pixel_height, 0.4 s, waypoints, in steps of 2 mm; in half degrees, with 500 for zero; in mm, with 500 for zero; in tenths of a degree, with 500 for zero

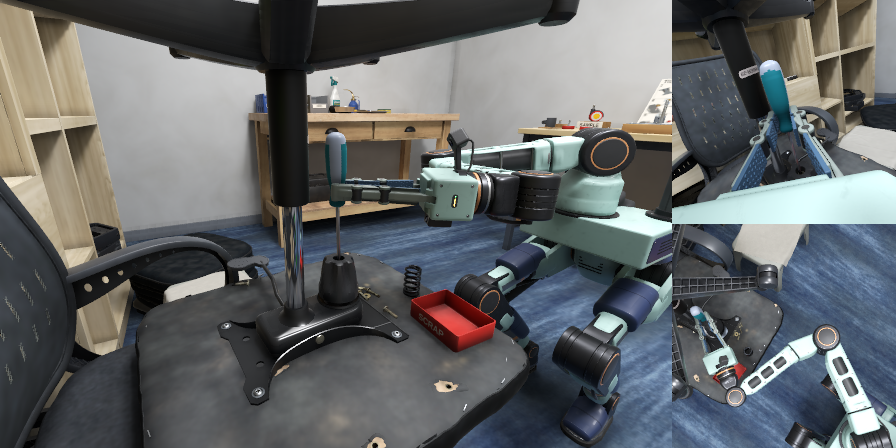R 15 113 482, -100 -1 5, 5 -1 100, 21. Base. Camera 886, 0 33 94, 100 0 0

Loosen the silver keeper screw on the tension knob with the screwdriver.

R346190385501455499479 B500500500
